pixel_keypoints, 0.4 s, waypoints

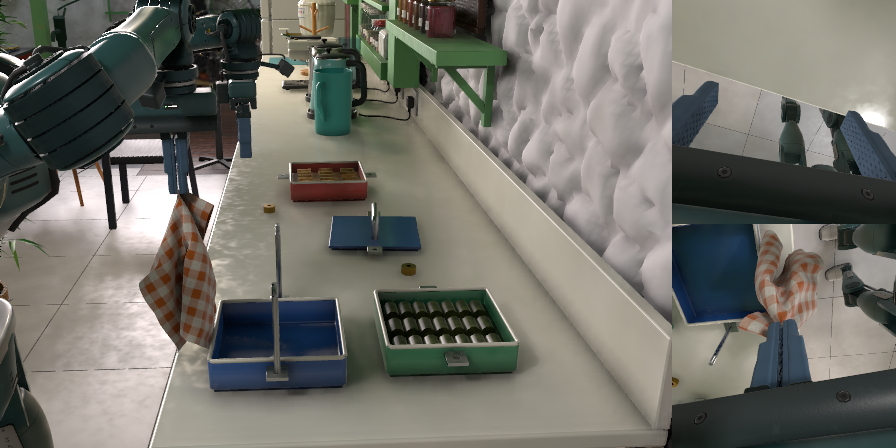R -207 -53 962, 0 94 35, -98 6 -17, 1. L -170 -150 1357, 0 94 35, 16 35 -92, 110. Base. Camera 534, 0 -94 -34

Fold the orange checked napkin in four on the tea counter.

R342246552354378551343380547 L402274537 B500500500
